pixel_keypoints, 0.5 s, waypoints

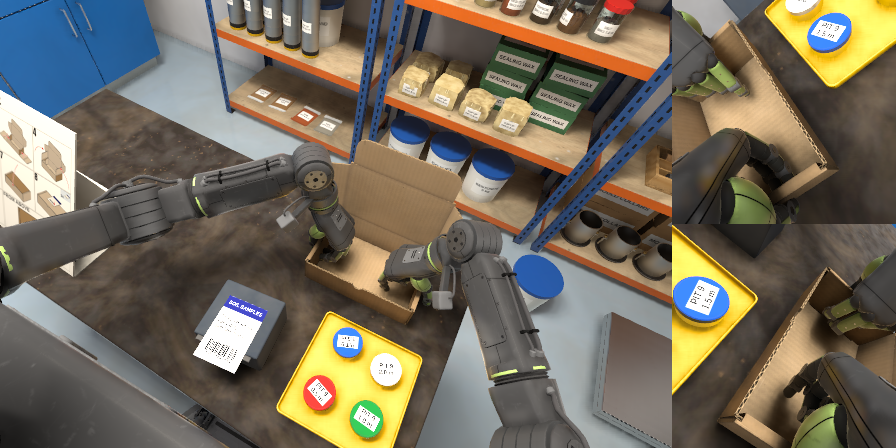R 138 140 749, 13 65 75, -90 -25 37, 49, tips 15 1 125, 14 86 126, 6 44 73, -10 41 65, -21 40 59. L -36 54 787, -39 41 83, -81 -57 -10, 7, tips 15 -39 122, 23 -61 124, 6 -61 123, -10 -44 56, -22 -42 51. Base. Camera 702, 7 -59 -81

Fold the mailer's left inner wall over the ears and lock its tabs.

R566554509584614504549598508t500501500i501505500m500500499r500500499l501500500 L504493479478526482486534480t499493498i500501500m500500500r500500500l500500500 B500500500
